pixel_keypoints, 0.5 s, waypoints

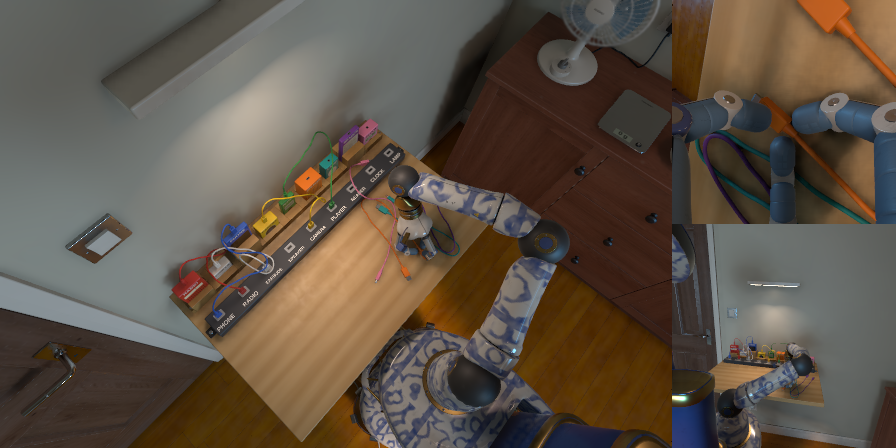R 235 77 1102, 29 71 64, -51 -45 74, 17, tips 0 -18 133, 13 8 133, -15 8 132. Base. Camera 1052, 0 -39 -92

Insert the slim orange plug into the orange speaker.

R575494505585542511580537499t500507500i492495500m507497500 B500500500
